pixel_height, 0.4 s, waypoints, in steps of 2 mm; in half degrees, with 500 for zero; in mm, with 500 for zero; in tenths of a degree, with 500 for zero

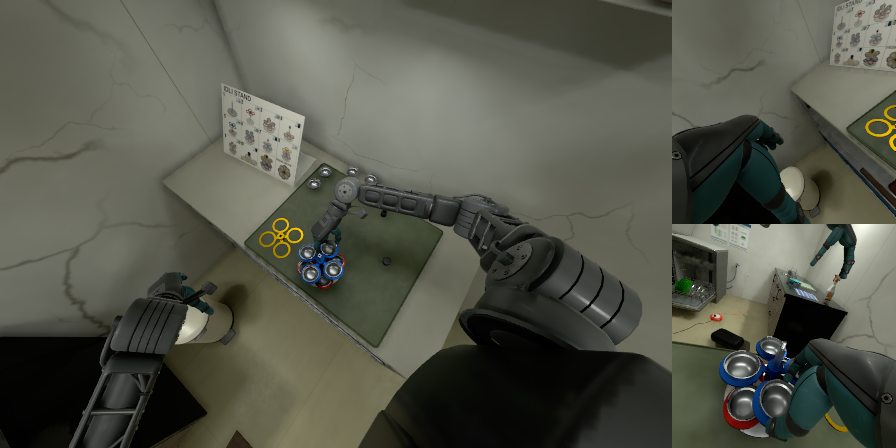R -28 732 284, 9 97 -24, -86 -5 -52, 36, tips 15 11 124, 15 80 125, 6 44 74, -10 40 66. L -346 566 95, 0 100 0, 76 0 -65, 96, tips 15 12 123, 21 -106 124, 4 -106 125, -13 -107 122. Base. Camera 1673, 0 89 45, 100 0 0

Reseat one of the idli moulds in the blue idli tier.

R327245473499500499483t500510499i501490499m500500498r500500499 L193293553 B500500500
